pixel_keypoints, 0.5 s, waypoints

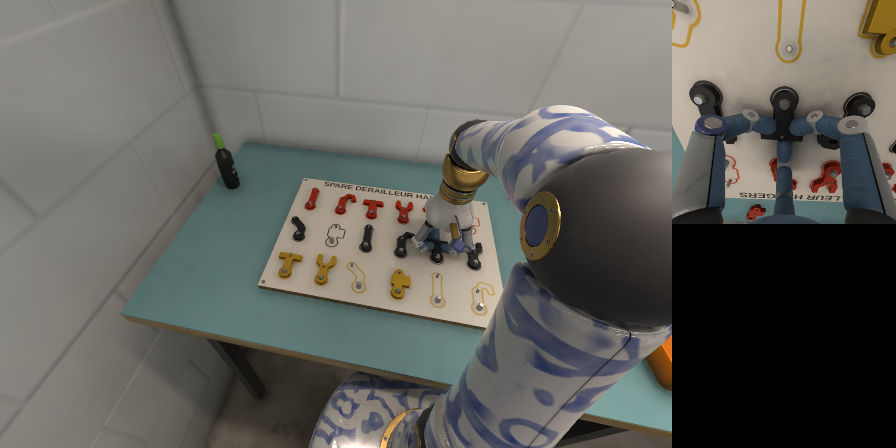R 213 47 652, 0 67 74, -79 -45 41, 18, tips 0 -18 132, 13 8 132, -15 9 132. Base. Camera 1509, 0 -67 -74

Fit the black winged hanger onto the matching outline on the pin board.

R613472496608539494589524499t500496500i503501500m497502500 B500500500
